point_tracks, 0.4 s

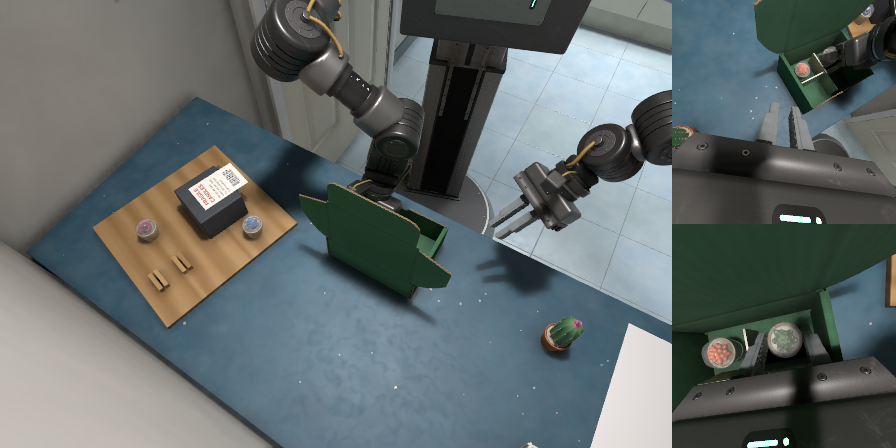R 51 35 911, -24 81 53, -84 -45 30, 46. L 302 7 770, -61 56 56, -30 -82 49, 16. Base. Camera 857, -4 -50 -86
0: (374.3, 192.2, 0.846)
1: (371.4, 246.2, 0.901)
2: (345.3, 232.1, 0.921)
10: (558.2, 186.9, 0.703)
11: (494.3, 218.7, 0.779)
12: (503.8, 234.6, 0.762)
base: (0.000, 0.000, 0.000)

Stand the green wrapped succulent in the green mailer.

0: (374.5, 194.8, 0.856)
1: (373.7, 249.3, 0.908)
2: (343.8, 233.2, 0.931)
10: (558.2, 186.6, 0.703)
11: (494.2, 218.4, 0.779)
12: (503.7, 234.4, 0.762)
